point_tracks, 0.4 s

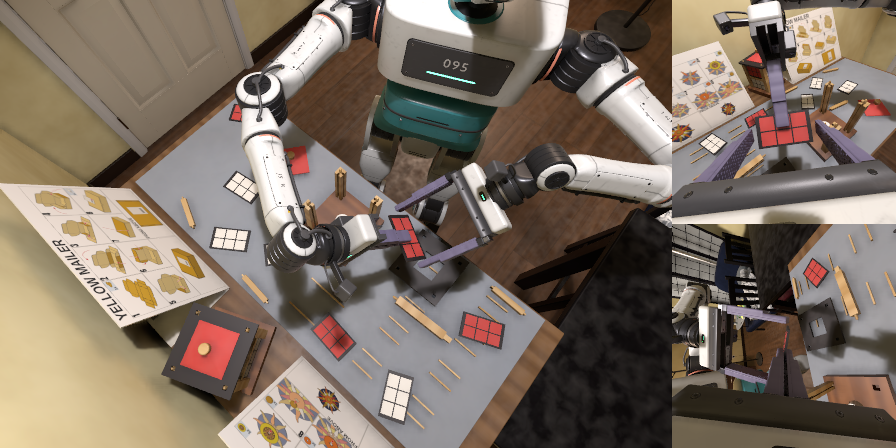R 131 28 695, 77 -3 64, -56 44 70, 3. L 156 21 700, -74 44 50, -31 -89 33, 113. Base. Camera 894, -1 -34 -94
0: (357.1, 240.9, 0.618)
1: (405.0, 234.5, 0.687)
2: (397.0, 239.2, 0.703)
10: (468.8, 205.6, 0.640)
11: (400.5, 204.2, 0.722)
12: (425.7, 264.4, 0.679)
base: (0.000, 0.000, 0.000)

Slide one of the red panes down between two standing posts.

0: (354.4, 236.3, 0.607)
1: (399.7, 232.1, 0.683)
2: (392.5, 236.7, 0.696)
10: (474.6, 204.9, 0.631)
11: (407.3, 205.2, 0.722)
12: (431.9, 265.0, 0.671)
